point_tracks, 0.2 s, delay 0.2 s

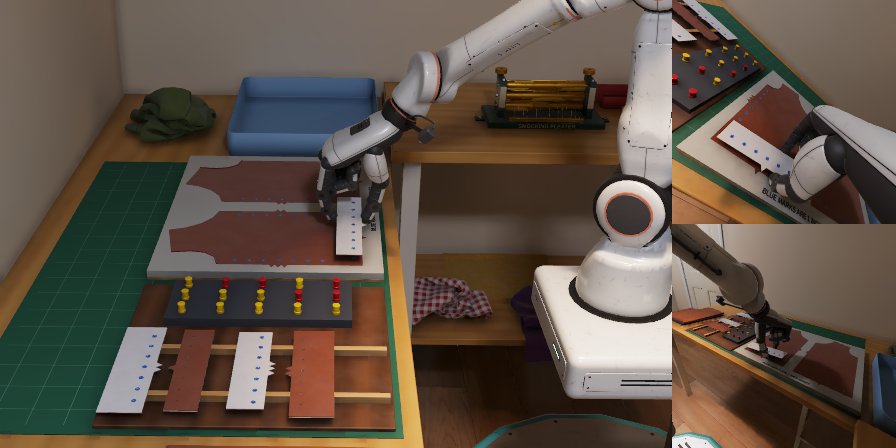R 24 -20 1645, -3 86 51, -100 -2 -1, 24, tips 21 35 177, 21 96 178, 9 64 89, -14 61 80, -31 59 73. Base. Camera 785, 1 -89 -46
0: (350.3, 152.9, 1.583)
1: (360.0, 212.3, 1.645)
2: (336.1, 211.7, 1.644)
3: (0.021, 0.035, 0.177)
4: (0.021, 0.096, 0.178)
5: (0.009, 0.064, 0.089)
6: (-0.014, 0.061, 0.080)
7: (-0.031, 0.059, 0.073)
base: (0.000, 0.000, 0.000)

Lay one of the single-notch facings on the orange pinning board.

0: (350.1, 159.4, 1.584)
1: (355.9, 217.4, 1.649)
2: (340.5, 217.3, 1.648)
3: (0.022, 0.045, 0.175)
4: (0.022, 0.086, 0.176)
6: (-0.015, 0.061, 0.080)
7: (-0.030, 0.059, 0.073)
